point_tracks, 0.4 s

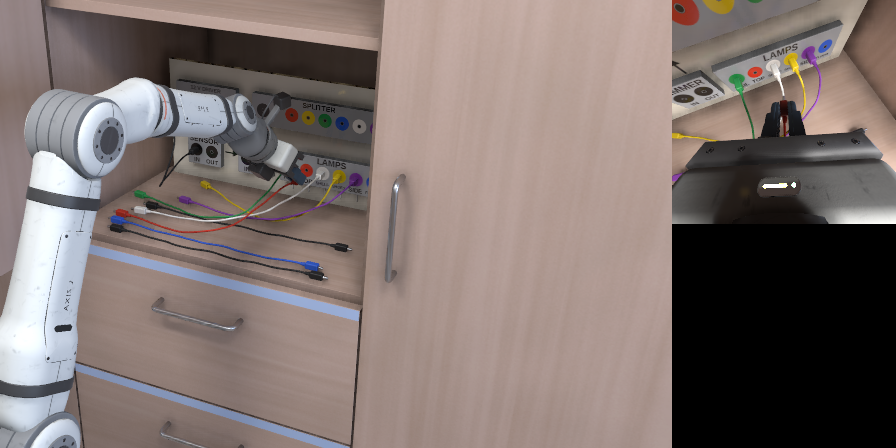R -76 -90 1480, 44 38 81, 77 31 -56, 11. Base. Camera 655, 5 -90 -43
0: (261.8, 146.5, 1.382)
1: (288.7, 173.4, 1.488)
2: (300.7, 177.9, 1.471)
base: (0.000, 0.000, 0.000)

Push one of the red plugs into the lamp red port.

0: (275.0, 147.4, 1.417)
1: (290.8, 171.7, 1.530)
2: (300.0, 173.7, 1.523)
